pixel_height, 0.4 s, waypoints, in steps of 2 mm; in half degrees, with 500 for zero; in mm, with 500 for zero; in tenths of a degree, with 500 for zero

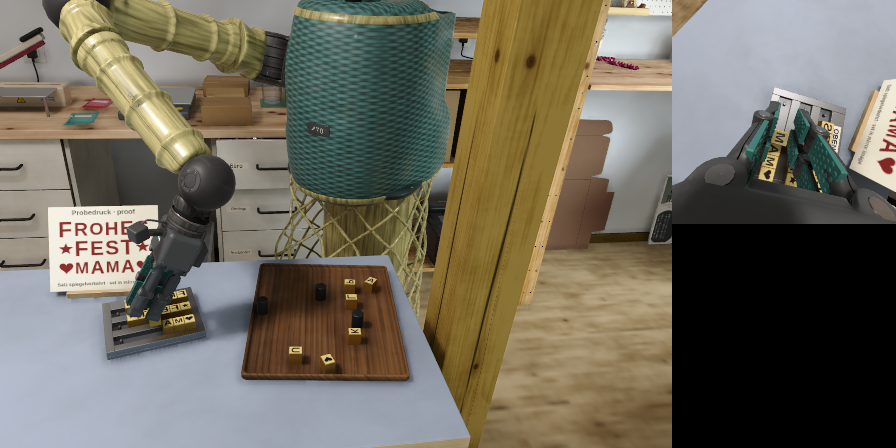R -290 539 713, -45 87 -20, -40 1 92, 21. Base. Camera 1460, 2 47 88, 100 -4 0

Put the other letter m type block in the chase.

R146307455500500500479 B500500500
